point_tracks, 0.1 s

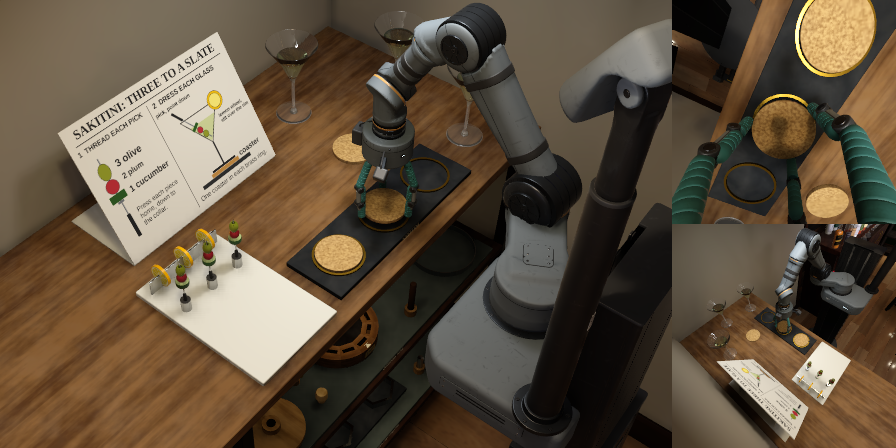R 99 -43 1868, -1 69 72, -85 37 -36, 94. Camera 1369, 1 -69 -73
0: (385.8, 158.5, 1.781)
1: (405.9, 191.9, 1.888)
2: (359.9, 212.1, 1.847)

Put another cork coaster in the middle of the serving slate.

0: (386.1, 162.1, 1.793)
1: (404.9, 196.7, 1.899)
2: (360.7, 215.4, 1.857)
